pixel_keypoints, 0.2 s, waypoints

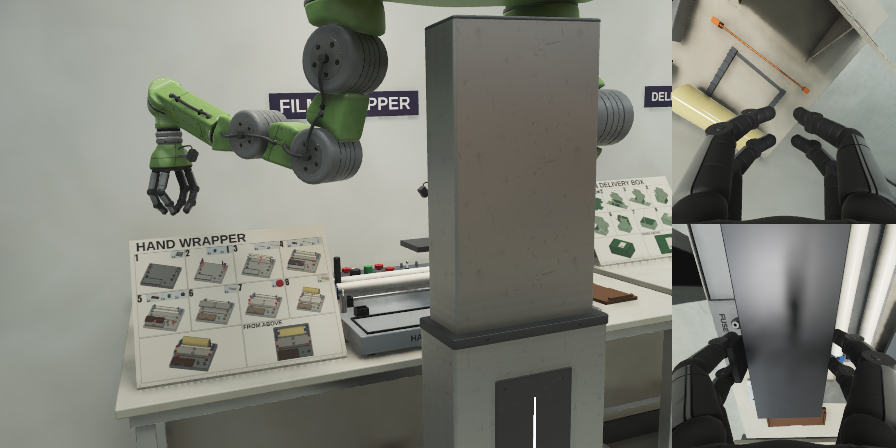R 291 36 1379, 5 99 16, -30 -14 94, 102, tips 18 -58 147, 18 59 147, -18 60 147, -18 -58 147. L -379 -37 1312, 4 99 15, -62 14 -77, 19, tips 18 17 146, 18 -17 146, -18 -17 146, -18 17 146. Base. Camera 462, -4 -99 -15

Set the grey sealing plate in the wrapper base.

R615447498627524504606514493t500526500i500458497m500458497r500541497 L334399499330477497346473502t500501500i500499500m500499500r500500500 B437596501
